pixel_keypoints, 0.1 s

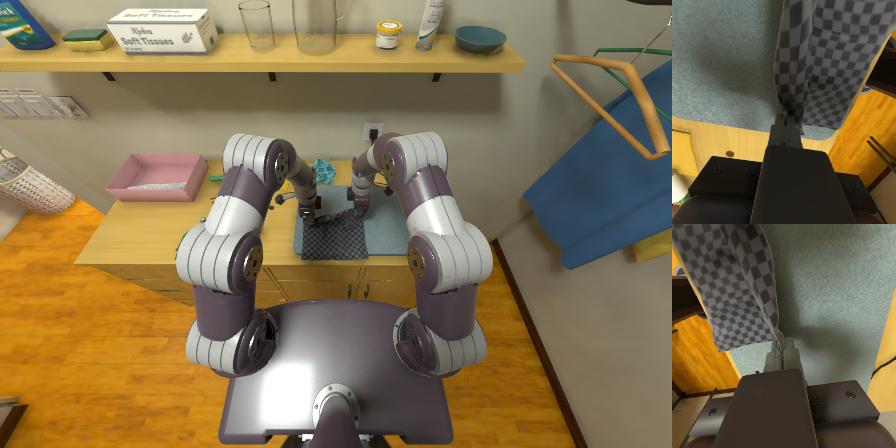R 84 -50 831, 0 53 85, -1 -85 53, 6. L -96 -22 841, -1 53 85, -1 85 -53, 2. Base. Head 0 57. Camera 1676, 0 -54 -84

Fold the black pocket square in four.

R524456474522490480521485474 L469466485472501483473490491 B500500500
